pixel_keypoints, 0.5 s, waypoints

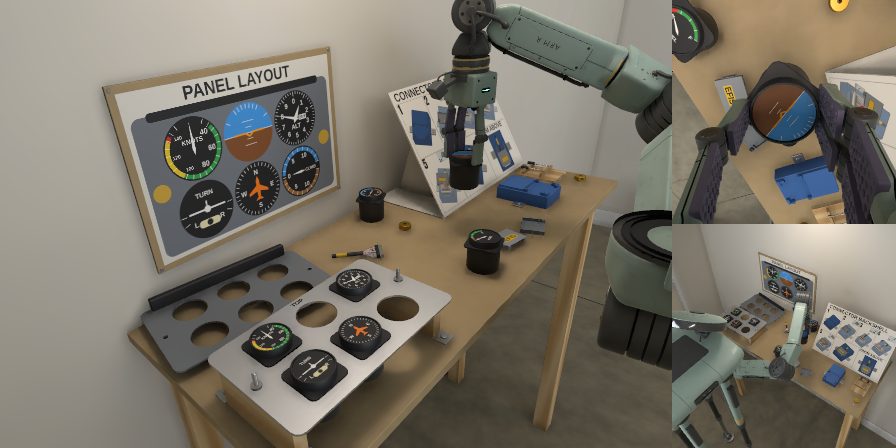R 249 -140 859, 8 89 46, -43 -38 82, 53. Base. Camera 459, -7 -89 -45

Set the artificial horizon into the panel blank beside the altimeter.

R568331313587447335551437316 B500500500
